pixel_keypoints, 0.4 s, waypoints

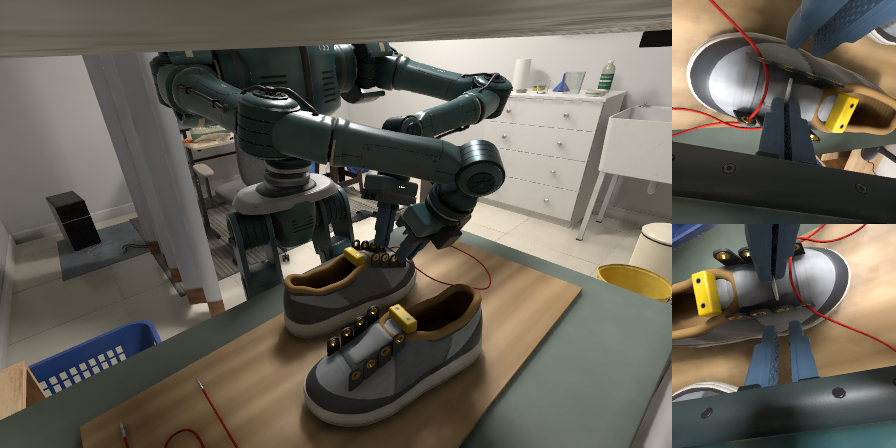R 127 53 617, -33 62 71, 84 -16 52, 12. L 90 31 670, -17 98 10, -74 -6 -67, 3. Base. Camera 447, -6 -89 -45

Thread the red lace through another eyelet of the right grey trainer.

R601498500560557514574549512 L556438505542527508547527502 B500500500
